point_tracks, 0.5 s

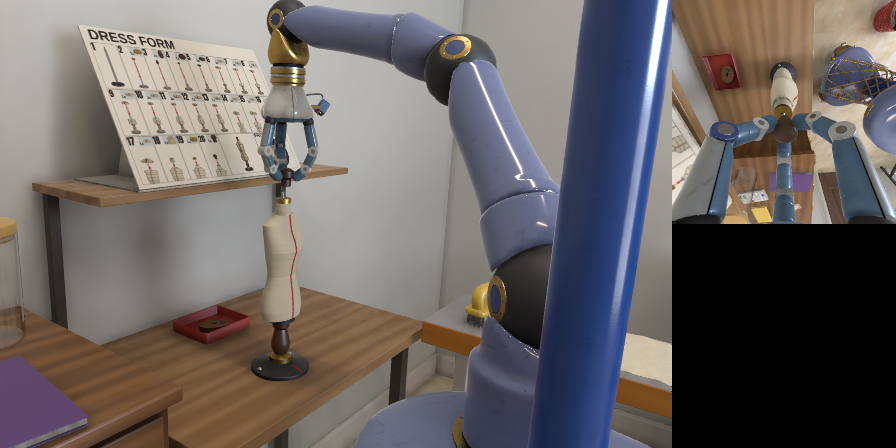R -89 -90 967, -4 98 21, 32 21 -92, 21, tips 0 -17 146, 17 10 146, -16 9 145. Base. Camera 492, 4 -98 -21
0: (286.3, 101.9, 0.942)
1: (282.0, 170.3, 0.986)
2: (287.5, 173.2, 0.948)
3: (0.000, -0.017, 0.146)
4: (0.017, 0.010, 0.146)
5: (-0.016, 0.009, 0.145)
base: (0.000, 0.000, 0.000)

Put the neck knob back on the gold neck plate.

0: (285.2, 103.9, 0.943)
1: (281.8, 172.6, 0.980)
2: (285.3, 174.5, 0.956)
3: (0.000, 0.000, 0.137)
4: (-0.005, -0.004, 0.132)
5: (0.006, -0.003, 0.132)
